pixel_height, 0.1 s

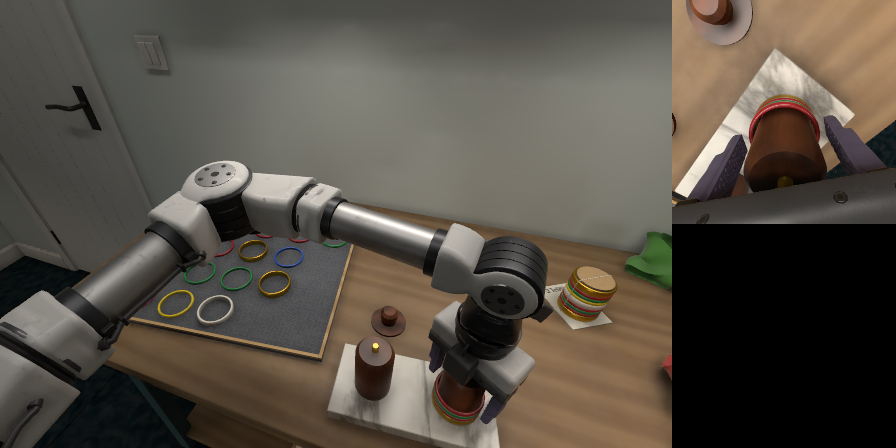R 168 472 237, 0 100 0, 59 0 -80, 78. Base. Camera 538, -1 60 80, 100 2 0

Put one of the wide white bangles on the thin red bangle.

R462381080500500500500 B500500500
